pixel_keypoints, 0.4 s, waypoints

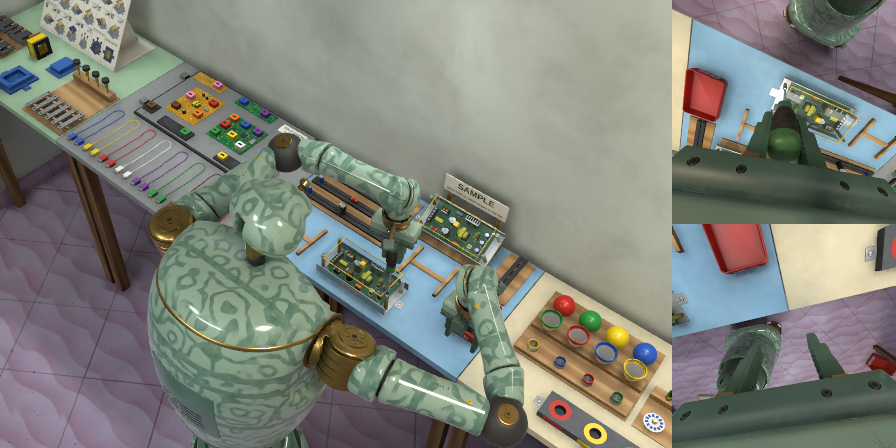R 285 261 1697, -2 66 75, 77 49 -41, 58. L 137 74 1794, -1 67 74, -87 -37 32, 29. Base. Camera 1602, 2 -67 -75

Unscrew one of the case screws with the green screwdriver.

R632624500610655500638684500 L558495501547549493562541508 B500500500
